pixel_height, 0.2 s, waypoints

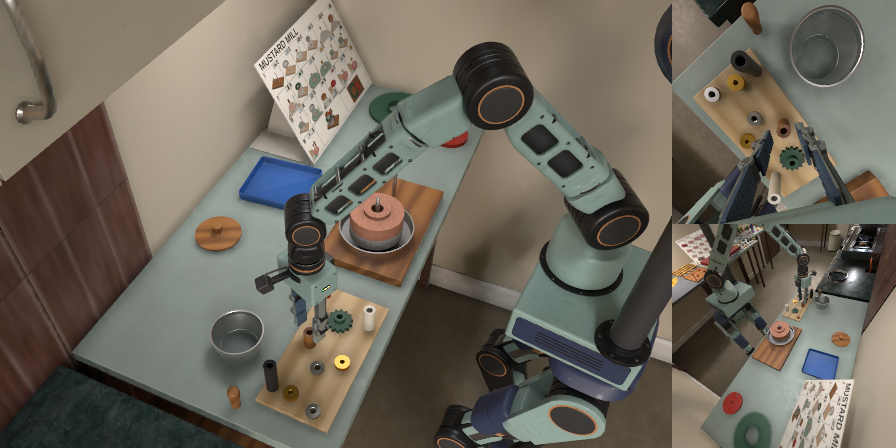R -49 993 702, 0 100 0, -68 0 73, 41. Base. Camera 1070, 0 72 70, 100 0 0

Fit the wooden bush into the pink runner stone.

R309326066500500500500 B500500500
